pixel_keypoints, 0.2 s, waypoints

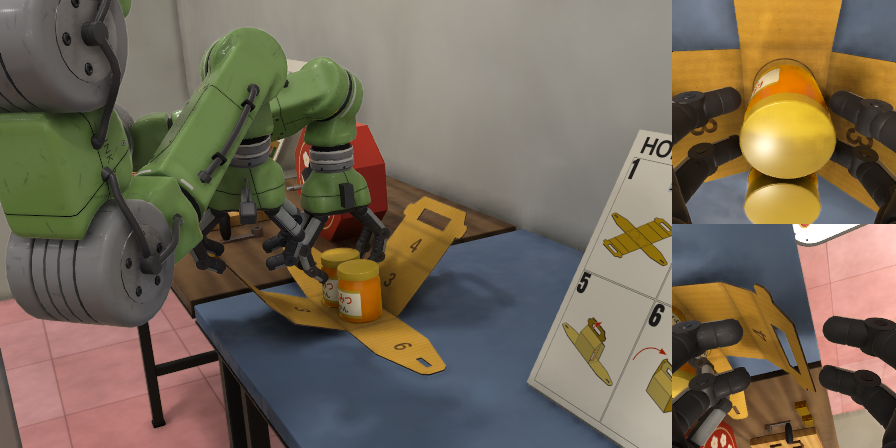R -113 48 957, -6 83 55, -98 5 -18, 47, tips 18 -32 131, 18 31 131, -18 31 131, -18 -31 131. L 6 65 1106, 7 95 30, 90 -19 39, 55, tips 18 36 139, 18 -35 139, -18 -35 139, -18 35 139. Base. Camera 439, -8 -95 -29

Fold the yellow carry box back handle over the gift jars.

R408430500433554500383558500t500500500i500501500m500500500r500500500 L497461504525573503481589505t500497495i500504493m500504493r500496493 B500500500
